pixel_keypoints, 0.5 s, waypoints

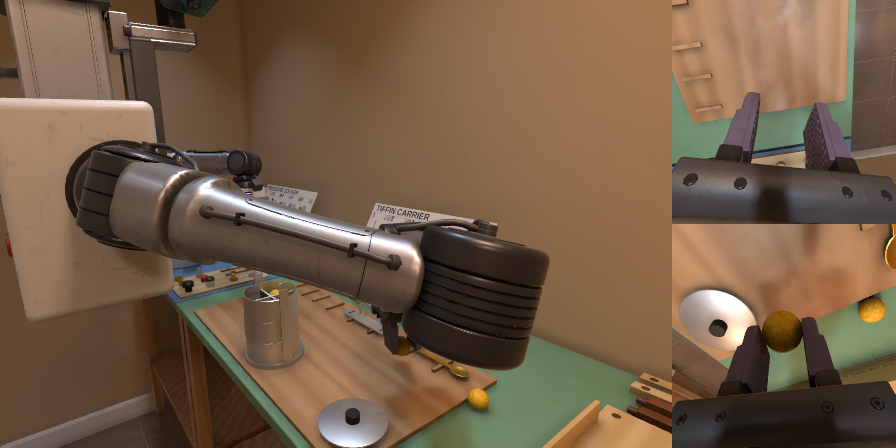R 116 203 694, 4 98 20, 96 -9 27, 32. L -232 7 1085, 12 99 -9, -95 9 -29, 42. Base. Camera 1331, -3 -98 -21

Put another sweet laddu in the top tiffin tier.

R500494628493588615511578634 L410438500 B500500500
